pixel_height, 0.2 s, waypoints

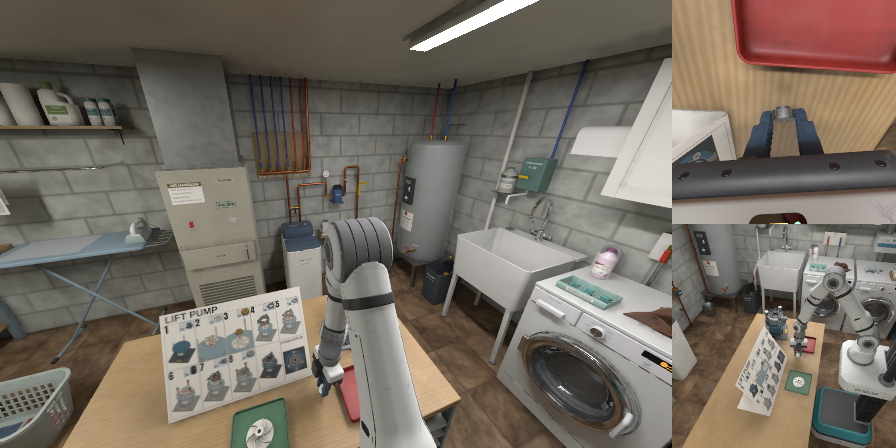R -42 742 445, -17 98 -9, 48 0 -88, 24. Base. Camera 780, 0 39 92, 100 0 0

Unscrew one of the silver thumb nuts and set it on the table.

R322386036492500516476 B500500500
